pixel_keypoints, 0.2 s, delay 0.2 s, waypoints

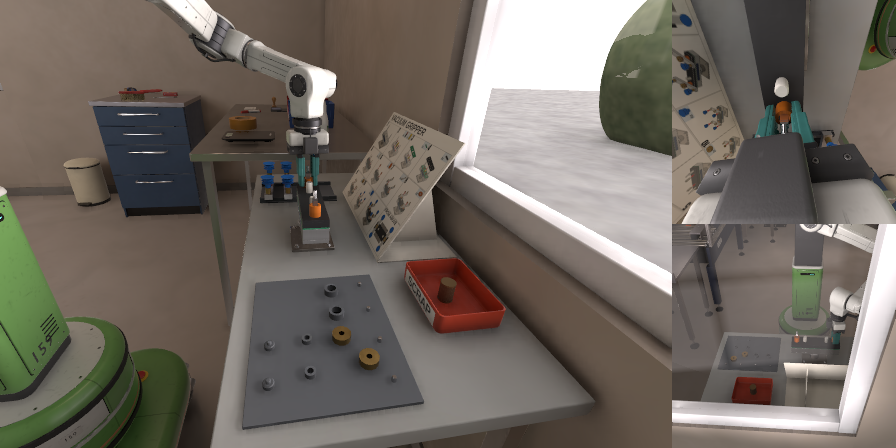R -72 -112 813, -3 89 45, -96 10 -26, 23. Base. Camera 395, 3 -89 -45

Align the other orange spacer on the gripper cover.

R471362500482430512460436488 B500500500
